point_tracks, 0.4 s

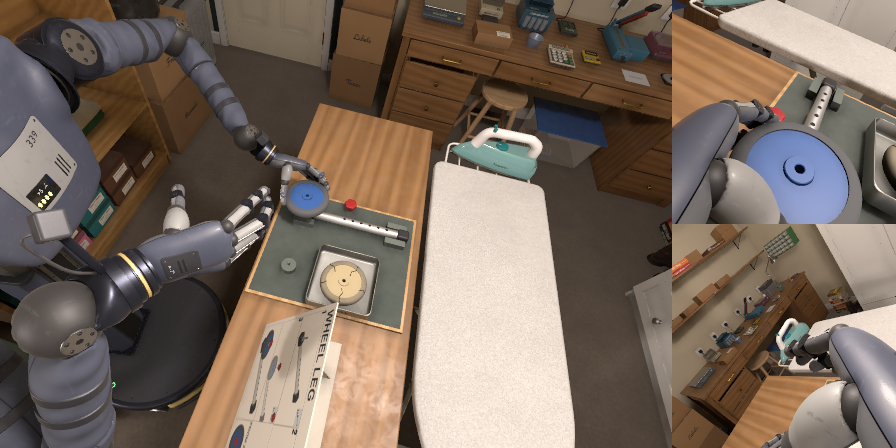R -157 -41 482, 2 -66 75, 100 6 2, 96, tips 15 -12 123, 21 106 124, 4 106 125, -13 107 122, -28 104 102. L -86 -81 992, 28 95 15, -89 32 -32, 96, tips 16 18 120, 21 -114 119, 5 -113 122, -13 -105 122, -28 -105 102. Camera 888, 11 -54 -83
0: (190.8, 257.6, 0.392)
1: (177.3, 190.8, 0.481)
2: (262.4, 195.9, 0.483)
3: (0.015, -0.012, 0.123)
4: (0.021, 0.106, 0.124)
5: (0.004, 0.106, 0.125)
6: (-0.013, 0.107, 0.122)
7: (-0.028, 0.104, 0.102)
10: (291.6, 152.8, 0.975)
11: (285.1, 200.5, 0.974)
12: (323.0, 188.5, 1.011)
13: (0.016, 0.018, 0.120)
14: (0.021, -0.114, 0.119)
15: (0.005, -0.113, 0.122)
16: (-0.013, -0.105, 0.122)
17: (-0.028, -0.105, 0.102)

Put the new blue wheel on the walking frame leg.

0: (190.7, 257.3, 0.392)
1: (177.2, 190.5, 0.481)
2: (262.3, 195.6, 0.483)
10: (291.7, 153.9, 0.973)
11: (285.2, 201.7, 0.972)
12: (323.1, 189.6, 1.010)
13: (0.012, -0.008, 0.124)
14: (0.019, -0.091, 0.125)
15: (0.005, -0.093, 0.125)
16: (-0.012, -0.102, 0.123)
